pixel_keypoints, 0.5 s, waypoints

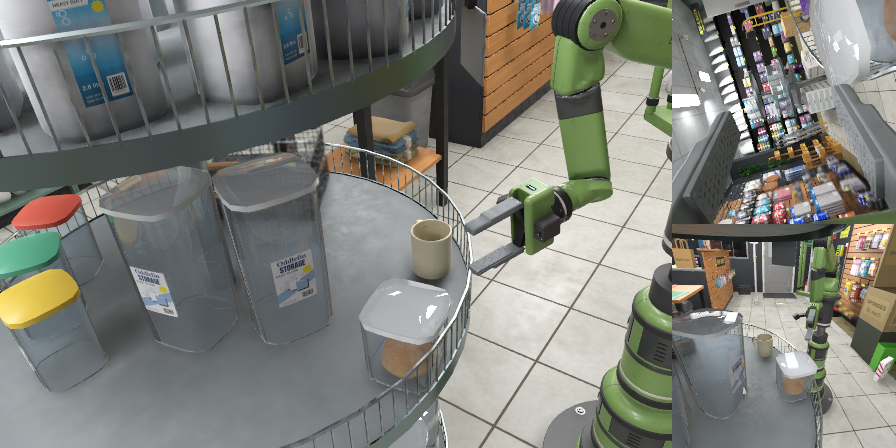R 209 38 852, -86 44 -25, 22 78 58, 70. Camera 716, -10 -83 -54

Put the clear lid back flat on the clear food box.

done
